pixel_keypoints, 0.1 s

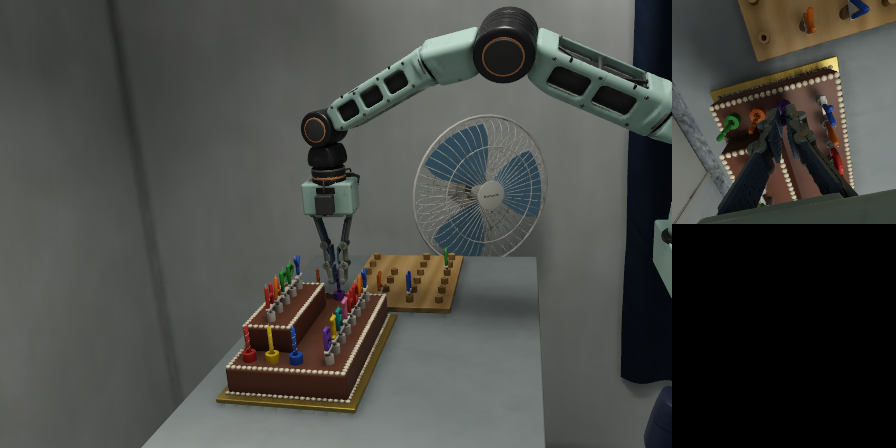R 3 94 1258, 8 96 27, 96 0 -28, 8. Base. Camera 539, -8 -96 -27

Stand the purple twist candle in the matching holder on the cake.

R495481500490571502511571498
